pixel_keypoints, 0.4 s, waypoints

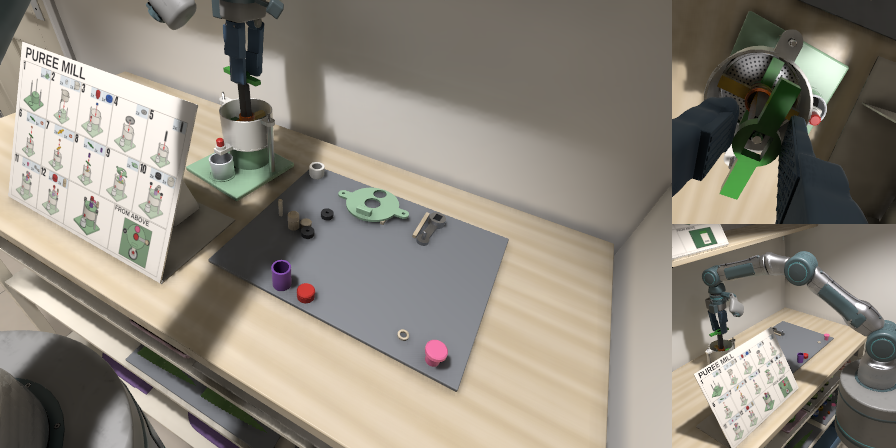R -189 -291 781, -11 78 61, -45 51 -73, 33. Base. Camera 546, 6 -73 -68

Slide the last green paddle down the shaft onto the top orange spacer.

R402185509412281506397289512 B500500500
